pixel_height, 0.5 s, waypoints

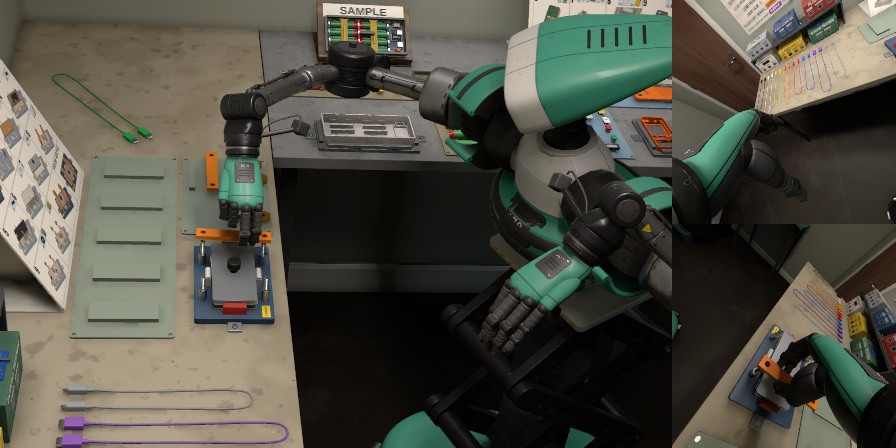R -44 1170 1598, -2 100 1, 12 1 -99, 16, tips 15 32 124, 23 64 124, 5 62 125, -10 43 56, -22 42 51. L 353 989 1180, -1 100 1, 88 0 47, 96, tips 15 12 123, 21 -106 124, 4 -106 125, -13 -107 122, -28 -104 102. Base. Camera 1247, 6 58 81, 100 -10 0

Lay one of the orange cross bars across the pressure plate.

R246234071496490501485t501527489i499489496m500483492r500499500l500500500 L520326258 B500500500
